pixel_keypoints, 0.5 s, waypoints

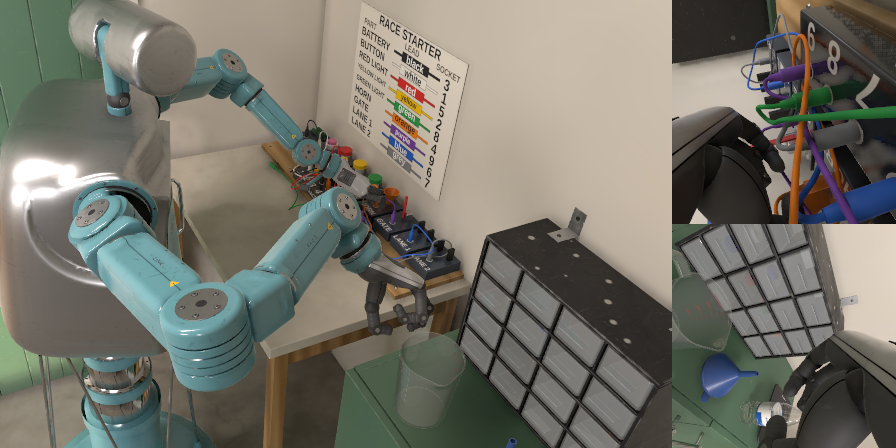R 99 171 987, 6 99 11, 95 -9 29, 12, tips 17 28 107, 17 66 108, 7 43 74. L 106 -79 1711, 62 21 75, -63 -43 64, 14, tips 17 -26 106, 18 -67 107, 6 -43 75. Base. Camera 994, 9 -81 -58

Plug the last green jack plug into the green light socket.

R559550500552667499574663501t500500500i500501500m500500500 L514388465539407466546412468t500499500i500501500m500500500 B500500500
